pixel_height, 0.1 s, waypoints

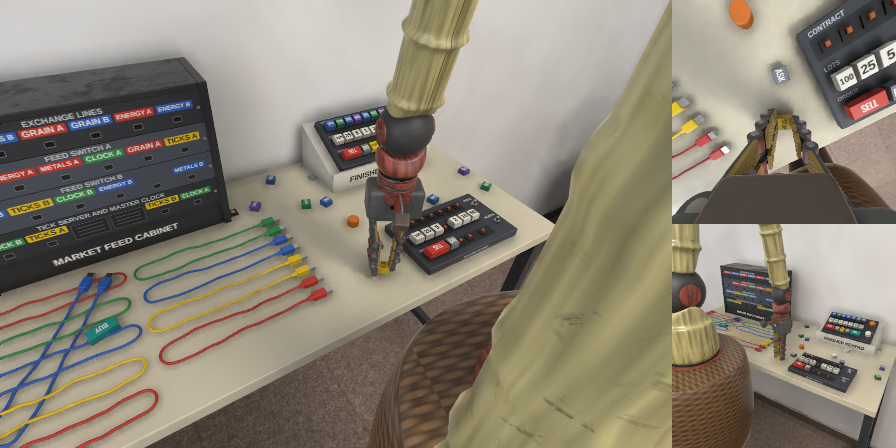R 108 540 527, 0 100 0, 100 0 4, 21. Base. Camera 570, 2 65 76, 100 -3 0

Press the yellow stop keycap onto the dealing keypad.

R389250054500484500494 B500499500
